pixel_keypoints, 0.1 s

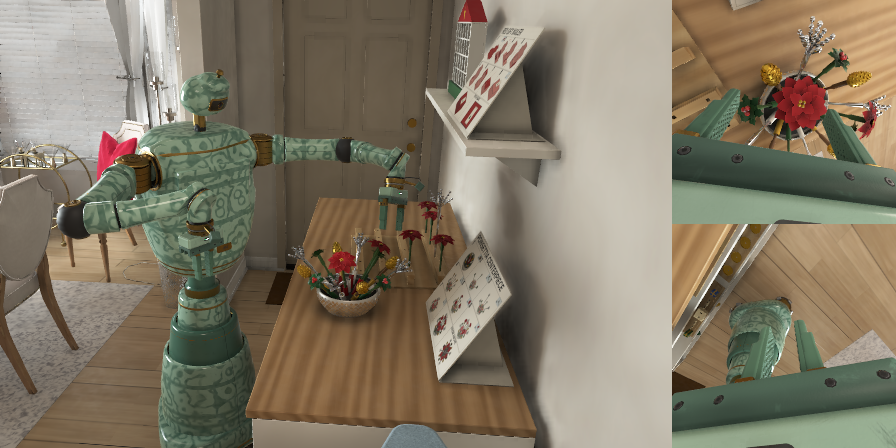R -355 133 1466, -1 93 36, -63 27 -73, 25. L 176 8 1737, -8 100 -1, -57 -5 -82, 95. Base. Camera 1691, 2 -94 -35

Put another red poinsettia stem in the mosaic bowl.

R365510500375568500361576500 L559443530549498533568498528 B500500500
